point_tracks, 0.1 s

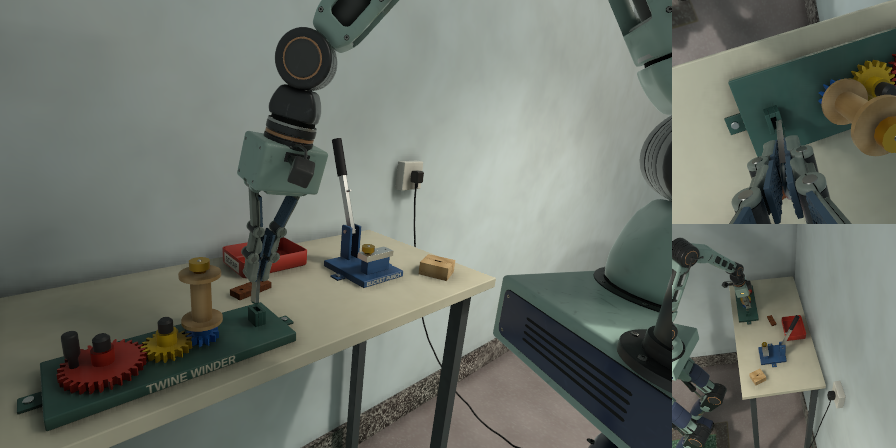R -111 60 550, -28 91 32, -78 -2 -63, 5. Camera 316, 5 -96 -27
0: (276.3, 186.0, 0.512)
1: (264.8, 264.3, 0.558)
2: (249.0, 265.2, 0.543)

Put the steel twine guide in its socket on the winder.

0: (276.7, 187.0, 0.515)
1: (264.3, 265.2, 0.559)
2: (251.7, 266.0, 0.546)
